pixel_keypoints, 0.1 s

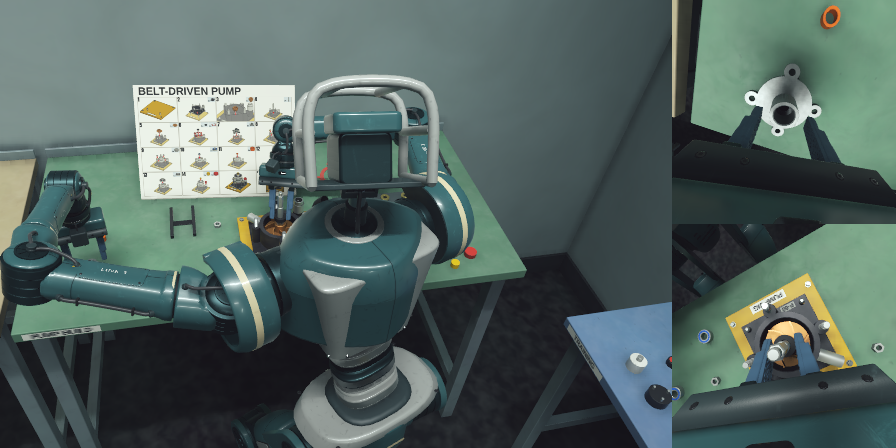R -137 -25 1457, -9 96 26, -100 -8 -2, 29. L -561 75 1332, -7 73 68, 91 -22 34, 59. Base. Camera 1082, 7 -73 -68

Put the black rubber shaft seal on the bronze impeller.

R447417504452489504436486504 L240490500 B500500500
